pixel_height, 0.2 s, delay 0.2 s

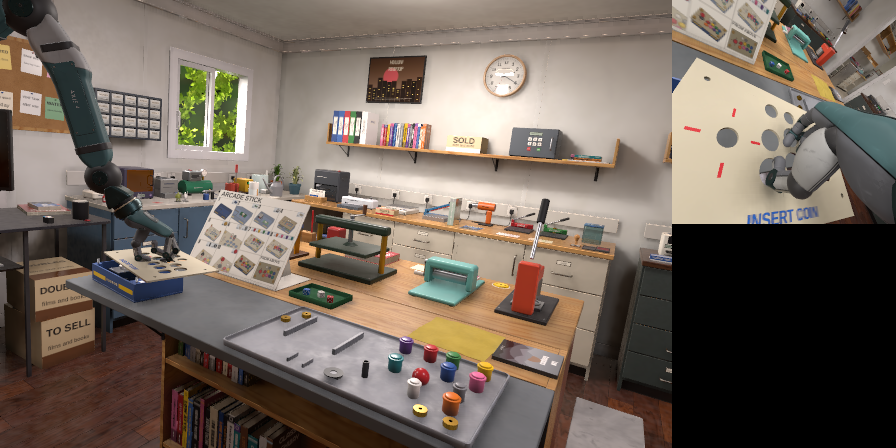R -414 314 1052, 0 100 0, 96 0 28, 10, tips 18 29 107, 18 62 109, 7 45 63. Base. Camera 452, 1 16 99, 100 -9 0

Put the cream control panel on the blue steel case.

R155263138500500500490t500507496i502489495m500500500 B390502483
